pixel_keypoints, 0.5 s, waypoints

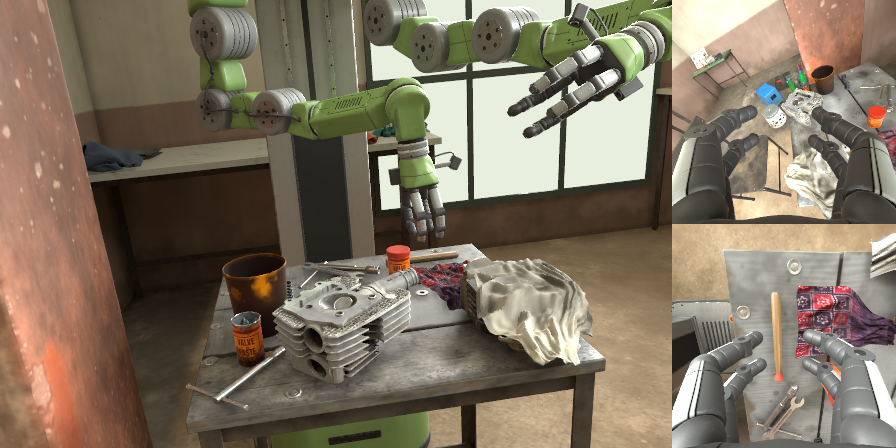R 178 13 1016, 19 95 23, 13 21 -97, 45, tips 18 -31 147, 18 30 147, -18 30 147, -18 -30 147. L 261 -150 665, -85 52 -8, 0 14 99, 60, tips 19 38 147, 18 -38 147, -18 -38 146, -18 38 146. Base. Camera 398, -9 -95 -29

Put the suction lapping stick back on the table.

R555389487580475460587470449t500499500i500503500m500502500r500497500 L770259501685343504710308497t500500500i500500500m500500500r500500500 B500500500
